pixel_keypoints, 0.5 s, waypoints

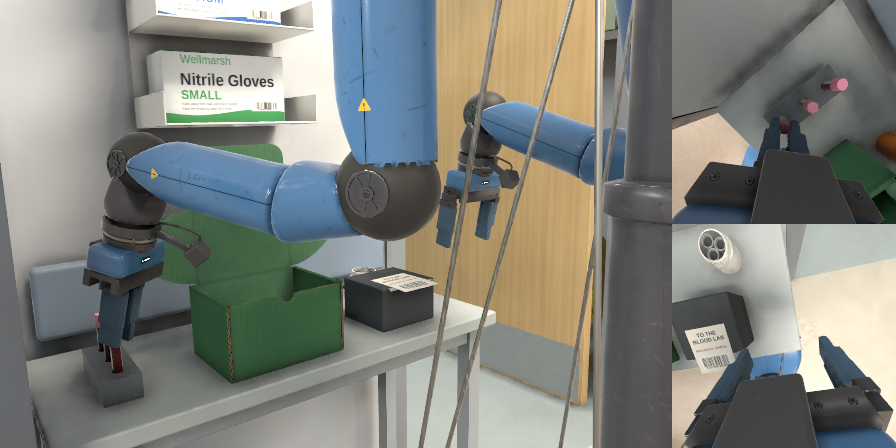R 236 21 1011, -9 94 33, 82 -12 56, 94. L -283 140 708, -22 95 23, 26 -17 95, 15. Base. Camera 333, -3 -99 -16

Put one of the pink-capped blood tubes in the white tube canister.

R637421500 L307462504299592496289598516 B500500500
